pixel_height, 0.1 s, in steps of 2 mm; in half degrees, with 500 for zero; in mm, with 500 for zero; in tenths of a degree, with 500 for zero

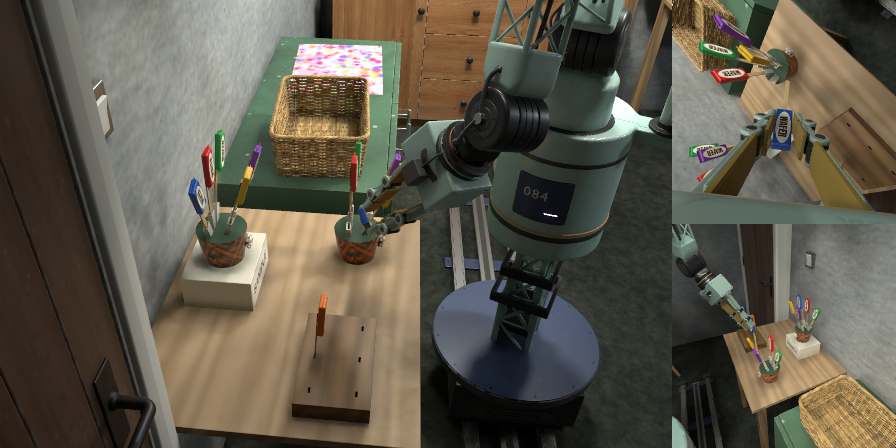R 78 677 917, -46 78 42, 31 58 -75, 31. Base. Camera 1687, 0 61 80, 100 -1 0

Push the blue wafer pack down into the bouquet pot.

R371200513490512514499 B500500500
